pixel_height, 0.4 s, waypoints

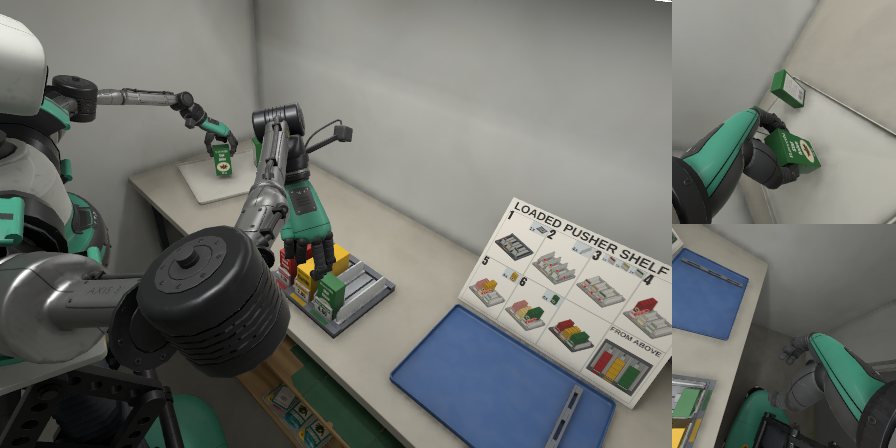R -16 438 493, -4 99 16, 46 16 -87, 51, tips 15 14 124, 24 80 126, 6 80 125, -10 40 66, -22 39 60. L -373 660 1272, -3 99 10, -95 0 -31, 50, tips 15 -14 124, 24 -79 125, 7 -80 125, -10 -43 56, -22 -42 51. Base. Camera 772, 4 60 80, 100 -6 0

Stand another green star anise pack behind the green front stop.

R310255333500500500499t500500500i500501500m500501500r500500500l500500499 L240160139499522500485t505457487i498522496m499521494r500501500l500500500 B500500500
